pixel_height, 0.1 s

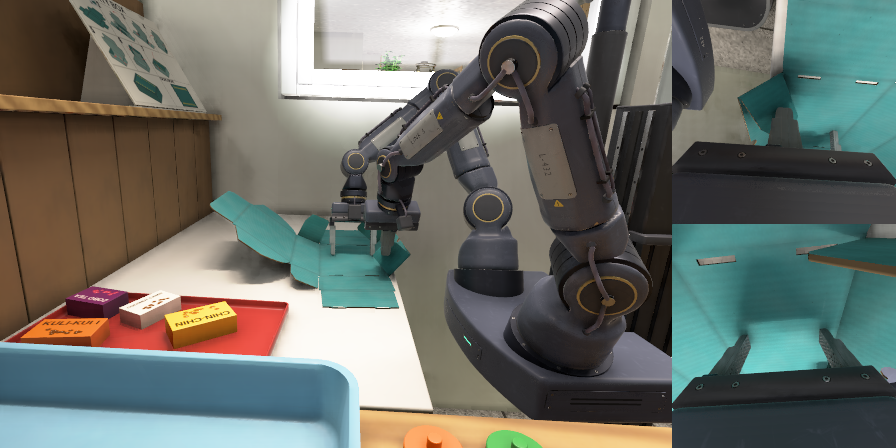R 52 306 930, 1 95 -31, 100 0 3, 90. L 121 264 823, -1 91 42, -100 1 -4, 0. Base. Camera 323, 1 25 97, 100 -3 0

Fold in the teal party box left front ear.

R352253008500500500500 L387252043500500500501 B500500500
